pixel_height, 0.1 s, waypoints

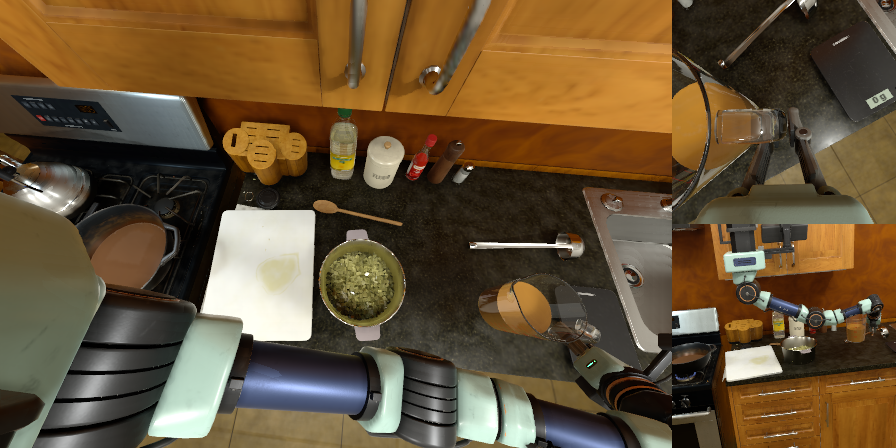R 475 512 -38, 29 81 51, 83 5 -55, 10. Base. Head 96 68. Camera 680, 0 93 37, 100 0 0

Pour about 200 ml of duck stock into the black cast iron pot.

R568334171502500502490 B487488500 E496499
